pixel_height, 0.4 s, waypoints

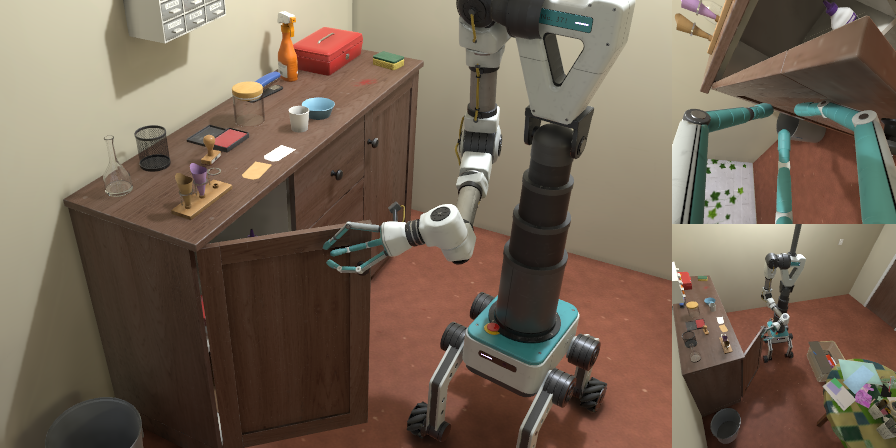R -20 1026 1426, -89 41 21, 40 91 -9, 29, tips 0 -21 199, 18 10 200, -18 11 200. Base. Camera 1317, -1 55 83, 100 1 0

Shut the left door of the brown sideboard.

R315231282502507508501t500500500i500501500m500499500 B500500500
